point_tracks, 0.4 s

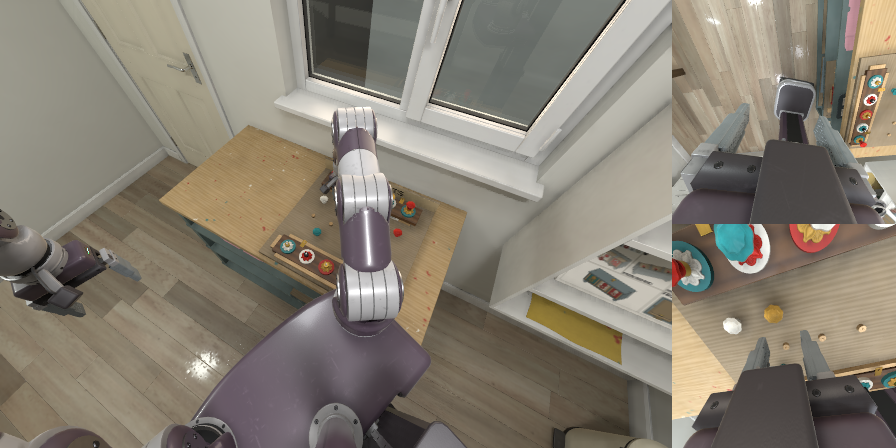R 24 -95 985, 0 54 84, 82 48 -31, 46. L -451 131 496, 0 54 84, 74 -57 37, 94. Base. Head -43 57. Camera 901, 0 -54 -84
0: (342.1, 177.2, 0.884)
1: (334.3, 194.8, 0.995)
2: (348.3, 202.5, 0.975)
10: (46.3, 265.3, 0.395)
11: (134.8, 271.0, 0.517)
12: (72.7, 309.8, 0.475)
base: (0.000, 0.000, 0.000)
head: (-0.745, 1.001)

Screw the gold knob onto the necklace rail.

0: (340.4, 180.9, 0.933)
1: (332.6, 197.7, 1.042)
2: (346.6, 204.1, 1.025)
10: (46.3, 265.3, 0.395)
11: (134.8, 271.0, 0.517)
12: (72.8, 309.8, 0.475)
